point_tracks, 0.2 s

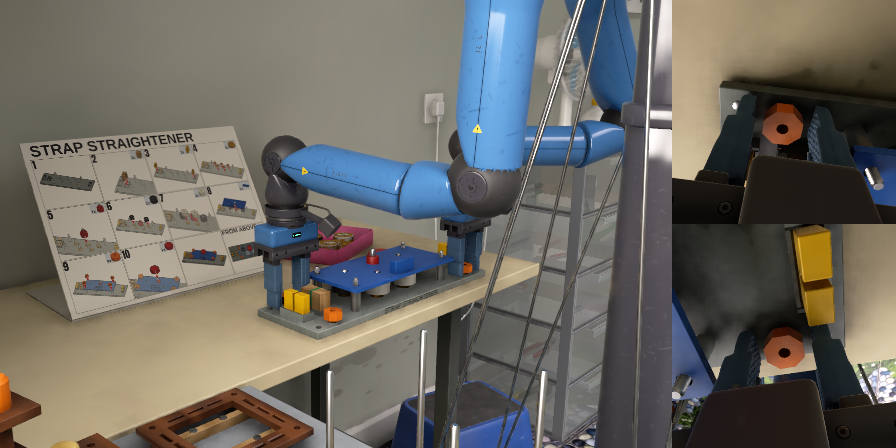R 237 78 1338, 0 97 24, 69 -17 70, 42. L -79 117 1171, 0 97 24, 74 -16 66, 42. Base. Camera 404, 0 -97 -24
0: (466.0, 201.7, 1.309)
1: (453.2, 268.6, 1.317)
2: (472.3, 261.5, 1.360)
10: (285.5, 223.3, 1.143)
11: (301.2, 290.9, 1.192)
12: (271.1, 299.5, 1.151)
base: (0.000, 0.000, 0.000)

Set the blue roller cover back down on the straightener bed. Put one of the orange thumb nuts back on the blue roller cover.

0: (466.0, 202.2, 1.310)
1: (459.4, 266.7, 1.331)
2: (466.1, 264.3, 1.346)
10: (286.1, 224.1, 1.143)
11: (292.4, 294.3, 1.179)
12: (281.6, 297.4, 1.164)
